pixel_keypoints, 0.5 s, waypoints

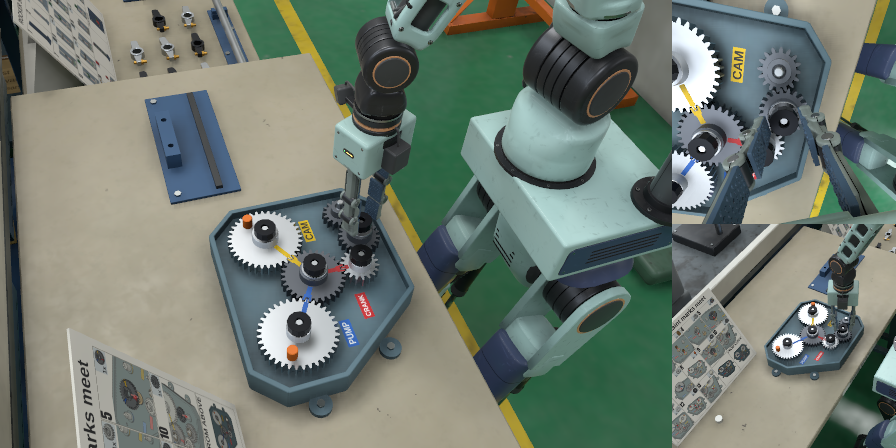R 39 -16 980, -7 65 76, 71 -50 49, 37. Base. Camera 828, 7 -65 -75

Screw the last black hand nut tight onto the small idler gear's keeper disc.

R534396500516492505534474495
